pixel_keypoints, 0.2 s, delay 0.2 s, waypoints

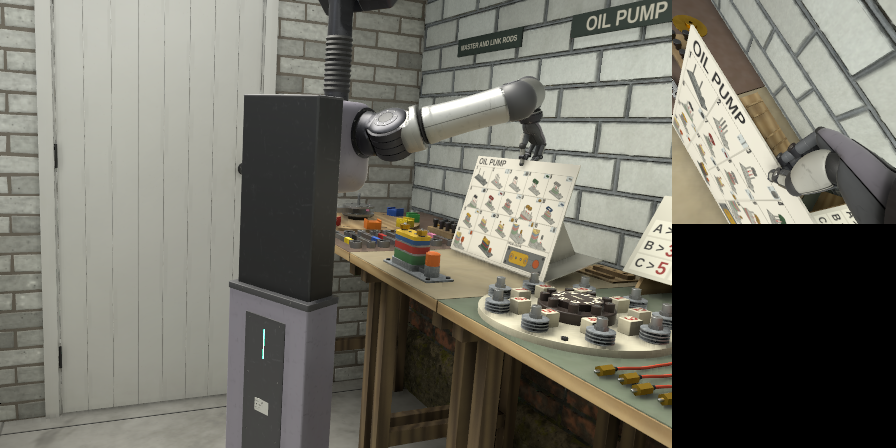R 522 -170 1609, -33 94 3, 79 25 56, 0, tips 12 33 104, 17 44 106, 4 42 105, -11 39 102. Base. Camera 1203, 6 -99 -16

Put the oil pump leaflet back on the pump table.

R700351501682410501687413501t498527486i498478488m500497499r502495497 B500500499
